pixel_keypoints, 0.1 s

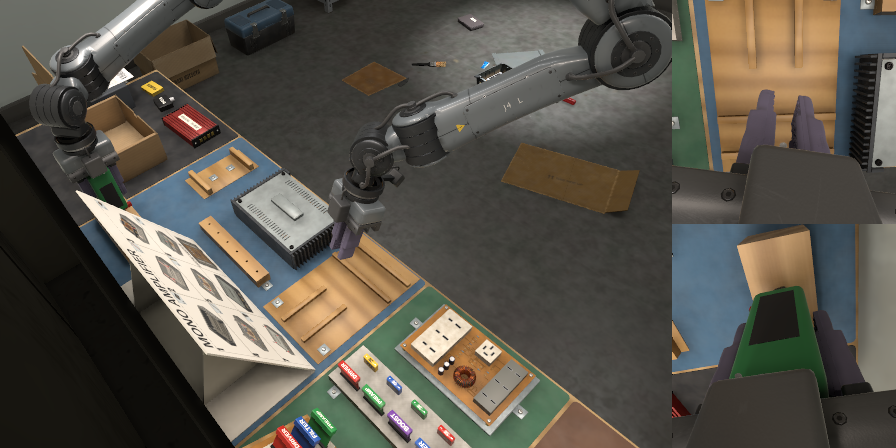R -457 -61 1049, 7 67 74, -76 52 -40, 46. L 12 42 946, -23 76 60, -50 -63 60, 17. Base. Camera 868, -7 -66 -75

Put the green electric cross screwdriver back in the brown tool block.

R246383500291438504253468497 L523454500500523500511543500
